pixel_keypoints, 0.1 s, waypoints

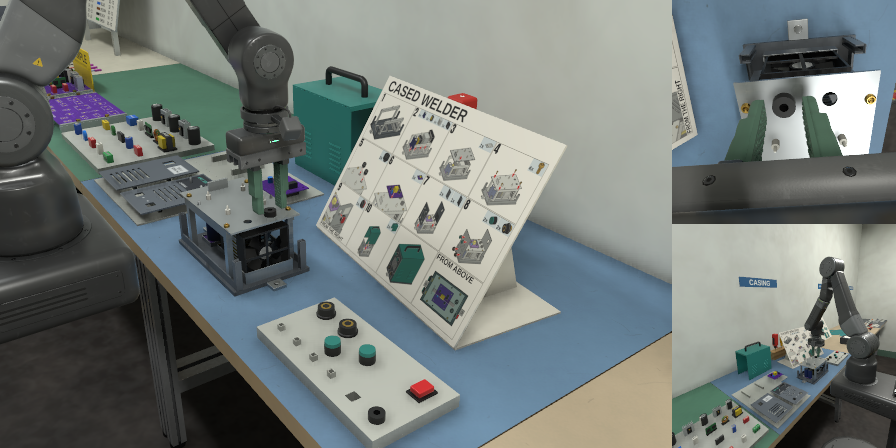R -103 -34 1019, 1 90 44, -82 26 -51, 30. Base. Camera 1339, 0 -90 -44

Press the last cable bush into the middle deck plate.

R431342481451449484419462480 B500500500
